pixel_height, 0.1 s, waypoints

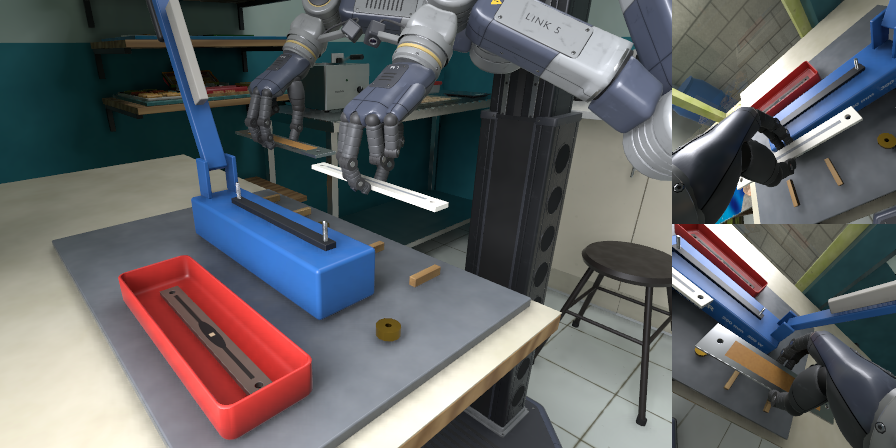R -97 141 745, -2 100 1, -74 0 -67, 37, tips 15 21 125, 24 73 126, 6 73 125, -10 43 56, -22 42 51. L 41 151 520, 0 100 0, 77 0 64, 17, tips 15 -32 124, 24 -63 125, 7 -64 125, -10 -41 57, -22 -41 52. Base. Camera 286, -1 38 93, 100 1 0

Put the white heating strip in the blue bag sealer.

R279137144500500500486t501518497i498491498m500492497r500500500l501499501 L333172142500500500485t502485495i499508498m499508497r500500500l500500500 B500500500
